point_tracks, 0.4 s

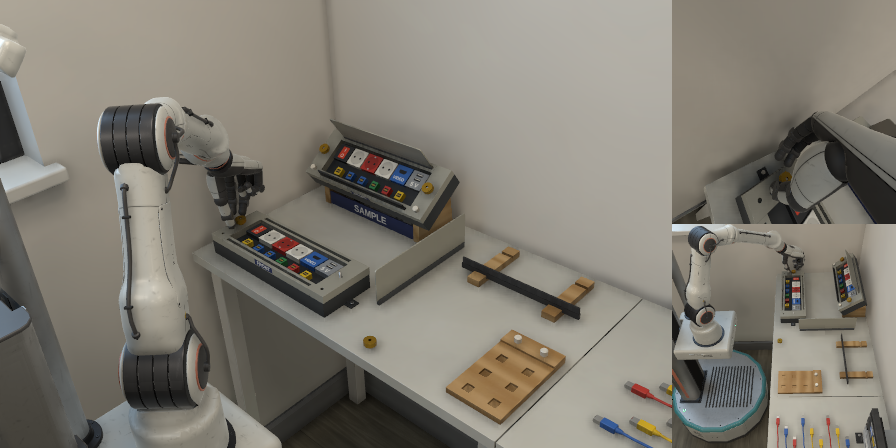R -243 -25 1725, 8 85 53, 20 -53 82, 34, tips 18 37 177, 34 92 178, 9 92 178, -14 57 94, -30 55 84. Base. Camera 929, -8 -85 -52
0: (224.7, 167.8, 1.662)
1: (229.0, 218.6, 1.703)
2: (236.3, 206.8, 1.747)
3: (0.018, 0.037, 0.177)
4: (0.034, 0.092, 0.178)
5: (0.009, 0.092, 0.178)
6: (-0.014, 0.057, 0.094)
7: (-0.030, 0.055, 0.084)
base: (0.000, 0.000, 0.000)

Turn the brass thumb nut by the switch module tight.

0: (240.0, 170.3, 1.642)
1: (244.3, 220.8, 1.686)
2: (250.6, 210.0, 1.726)
3: (0.021, 0.041, 0.176)
4: (0.034, 0.091, 0.177)
5: (0.009, 0.090, 0.178)
7: (-0.030, 0.055, 0.085)
base: (0.000, 0.001, 0.002)
